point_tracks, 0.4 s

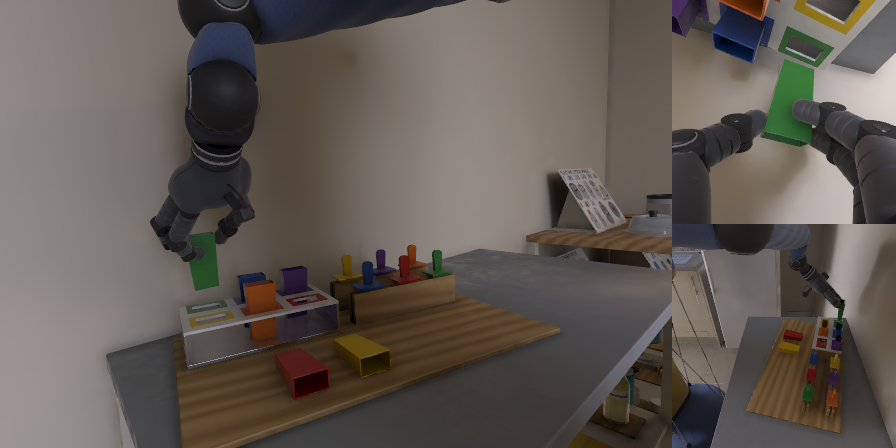R -211 26 583, -33 63 70, -73 30 -61, 30, tips 0 -27 176, 15 17 175, -15 34 178. Camera 256, -5 -99 -11
0: (210.8, 187.1, 0.499)
1: (218.4, 234.2, 0.599)
2: (188.8, 244.4, 0.568)
3: (0.000, -0.027, 0.176)
4: (0.015, 0.017, 0.175)
5: (-0.015, 0.034, 0.178)

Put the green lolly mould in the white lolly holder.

0: (213.4, 202.2, 0.503)
1: (215.7, 247.6, 0.598)
2: (194.4, 254.2, 0.577)
3: (0.000, -0.017, 0.172)
4: (0.015, 0.017, 0.174)
5: (-0.015, 0.017, 0.174)
